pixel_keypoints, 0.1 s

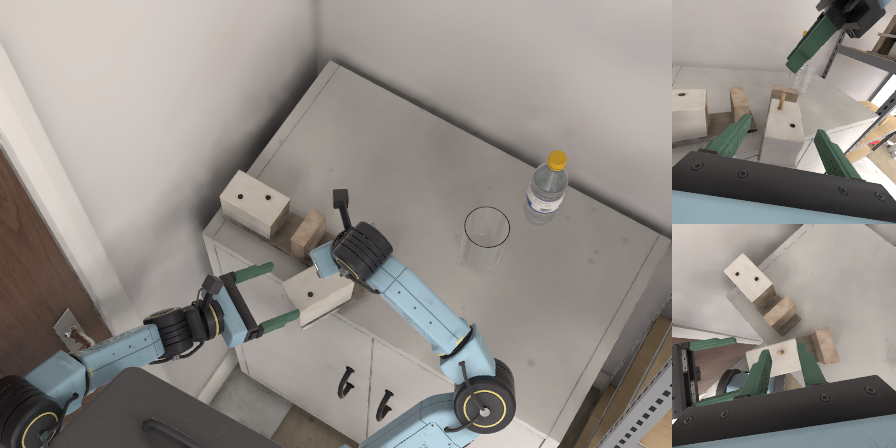R -5 42 1884, -22 0 98, 88 -42 20, 36. L -97 116 1921, 85 -30 44, 47 80 -37, 88. Camera 1904, -1 -42 -91

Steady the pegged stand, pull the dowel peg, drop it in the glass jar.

R509548509 L389634505465641507434562508
